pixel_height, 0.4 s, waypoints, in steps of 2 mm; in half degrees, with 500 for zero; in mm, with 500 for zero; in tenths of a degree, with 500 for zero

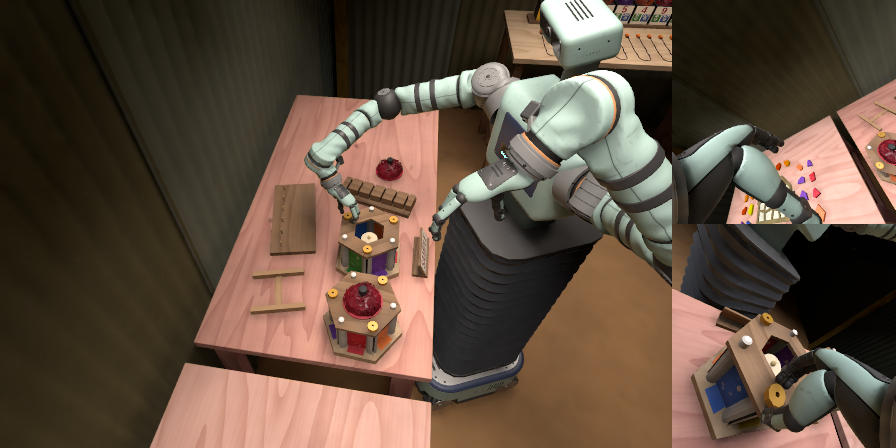R 3 962 870, 0 100 -1, 68 -1 -73, 35, tips 13 15 105, 20 63 105, 5 64 105. L 172 458 395, 0 100 0, 97 0 24, 81, tips 13 10 103, 18 -89 104, 3 -90 105. Base. Camera 1987, -3 76 66, 100 3 0

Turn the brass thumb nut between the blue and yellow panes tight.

R347214512500415501487t500507500i500491500m500493500 L467222764500500500500 B500500500
